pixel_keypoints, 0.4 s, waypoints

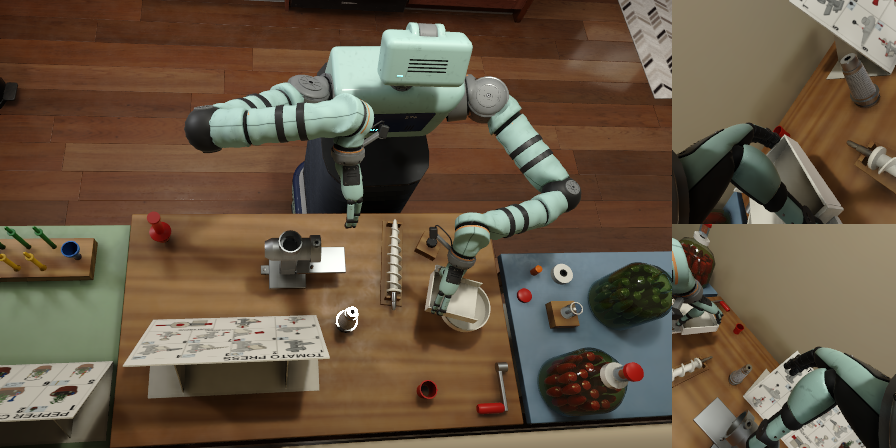R 28 -46 1135, -12 38 92, 11 92 -37, 81, tips 13 -10 103, 18 89 104, 3 90 105. L 255 169 1333, -12 39 91, 21 -89 41, 81, tips 13 17 100, 18 -91 103, 4 -91 104. Base. Camera 2173, 12 -38 -92

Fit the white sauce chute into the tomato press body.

R521428500 L593550512587552509571596512t499488503i499516504m500510501 B500500500
